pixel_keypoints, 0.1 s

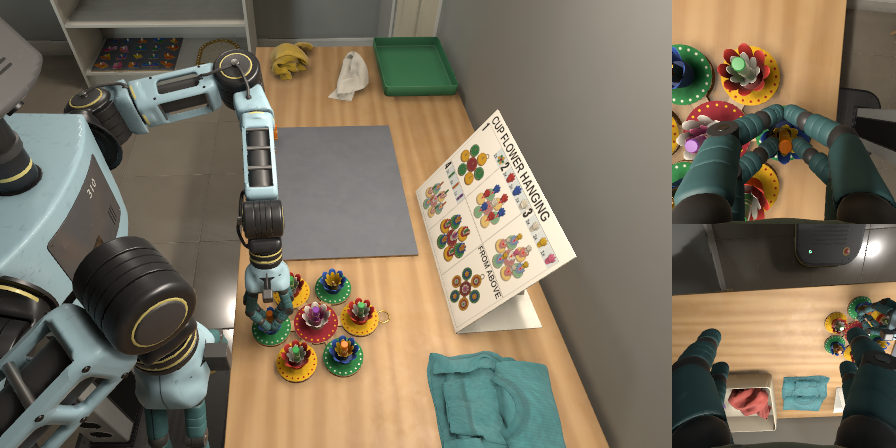R -157 195 509, -3 65 76, -2 -76 65, 112, tips 19 -66 131, 19 66 131, -19 66 131, -19 -66 131. L -130 187 895, -1 89 46, -99 6 -13, 0, tips 19 6 130, 19 -7 130, -19 -11 131, -19 15 131. Base. Camera 881, 3 -65 -76

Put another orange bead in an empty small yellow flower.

R334688500349851500370675500i500500500m500500500r500500500 L430564502t500499499i500503498m500505498r500495498 B500500500
